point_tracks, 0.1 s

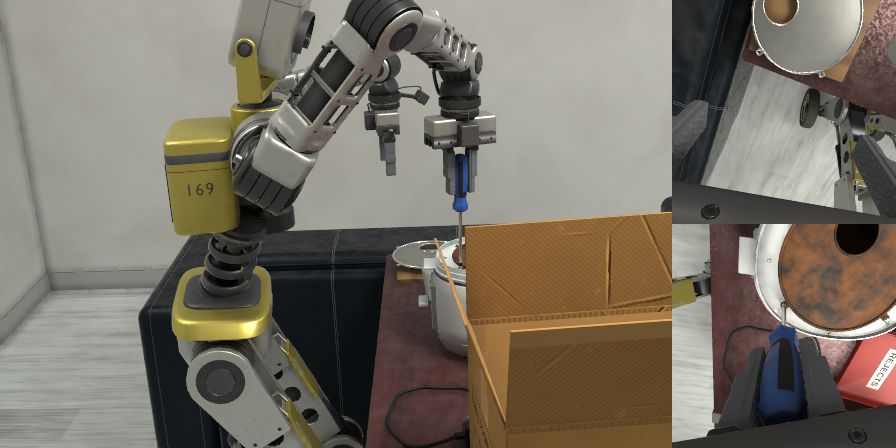R 210 -65 1640, 4 95 31, 96 -12 24, 24. L 112 -134 2094, 7 94 33, 6 33 -94, 110. Base. Camera 817, -7 -94 -33
0: (458.9, 114.8, 1.603)
1: (447.0, 186.2, 1.635)
2: (471.3, 183.3, 1.645)
10: (384.0, 106.7, 2.054)
11: (390.3, 169.5, 2.033)
12: (383.7, 153.4, 2.155)
base: (0.000, 0.000, 0.000)

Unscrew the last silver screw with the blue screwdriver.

0: (459.1, 118.0, 1.603)
1: (454.3, 188.7, 1.636)
2: (464.2, 186.8, 1.645)
10: (384.3, 106.7, 2.054)
11: (390.5, 169.5, 2.033)
12: (384.0, 153.3, 2.155)
